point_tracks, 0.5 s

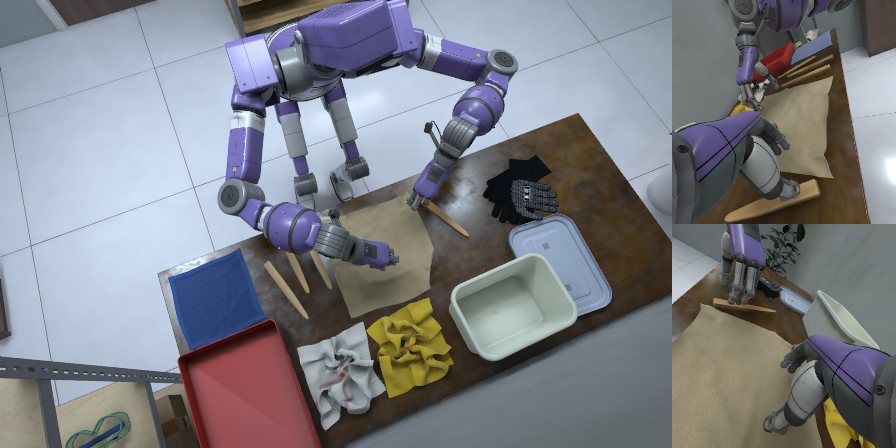R 99 96 1174, 2 36 93, 100 2 -3, 74, tips 15 2 125, 24 91 126, 7 91 125, -10 40 66. L 237 -81 1240, -1 37 93, 56 -77 31, 48, tips 15 -15 124, 24 -78 126, 6 -78 125, -10 -40 66. Base. Camera 1200, 0 -35 -94
0: (374.5, 244.8, 1.062)
1: (354.2, 258.2, 1.175)
2: (389.1, 258.9, 1.173)
3: (0.015, 0.002, 0.125)
4: (0.024, 0.091, 0.126)
5: (0.007, 0.091, 0.125)
6: (-0.010, 0.040, 0.066)
10: (426.9, 174.8, 1.129)
11: (424.1, 185.7, 1.251)
12: (412.2, 203.7, 1.230)
13: (0.015, -0.015, 0.124)
14: (0.024, -0.078, 0.126)
15: (0.006, -0.078, 0.125)
16: (-0.010, -0.040, 0.066)
base: (0.000, 0.000, 0.000)

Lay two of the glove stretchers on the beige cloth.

0: (328.9, 239.7, 1.062)
1: (310.6, 258.0, 1.171)
2: (349.6, 249.1, 1.178)
3: (0.015, -0.005, 0.125)
4: (0.024, 0.099, 0.126)
5: (0.007, 0.099, 0.125)
10: (440.7, 177.1, 1.121)
11: (436.9, 188.5, 1.242)
12: (424.0, 205.3, 1.222)
14: (0.024, -0.078, 0.125)
16: (-0.010, -0.040, 0.065)
